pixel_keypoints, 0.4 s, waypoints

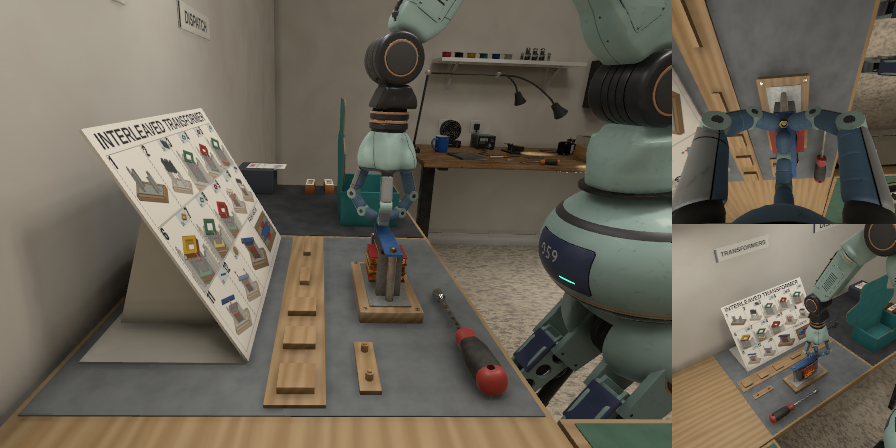R 76 -3 687, -3 95 31, 84 19 -50, 12, tips 0 -14 132, 12 7 133, -12 7 132. Base. Camera 311, 3 -95 -31

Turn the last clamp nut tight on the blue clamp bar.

R550388500539494497550498504t500507500i495496500m505497500
